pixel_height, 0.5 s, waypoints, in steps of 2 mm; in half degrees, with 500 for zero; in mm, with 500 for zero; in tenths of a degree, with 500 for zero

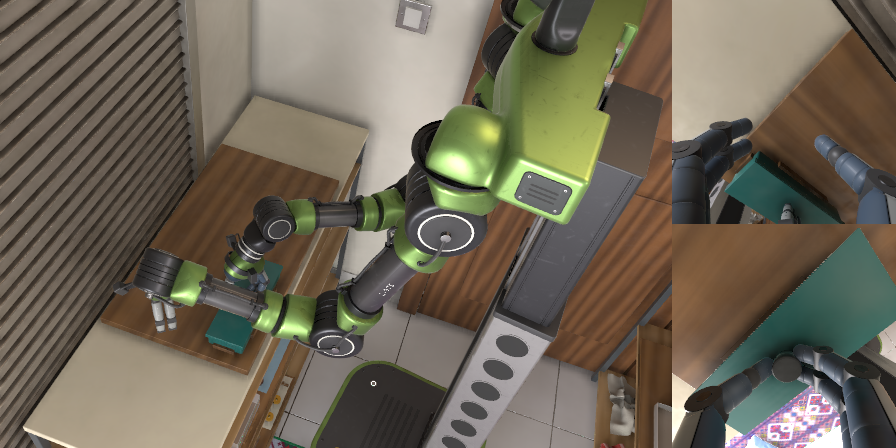R -75 1246 857, 2 100 0, 84 -1 54, 17, tips 0 -17 144, 12 17 146, -12 17 146. L -240 1196 771, 0 100 0, -33 0 94, 62, tips 0 40 145, 12 -39 146, -12 -39 147. Base. Camera 2162, 8 75 66, 99 -11 0

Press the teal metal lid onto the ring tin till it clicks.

R244294458500500500529t500484501i500514500m500515500 L162309483500500500499t500500500i500500500m500500500 B500500500
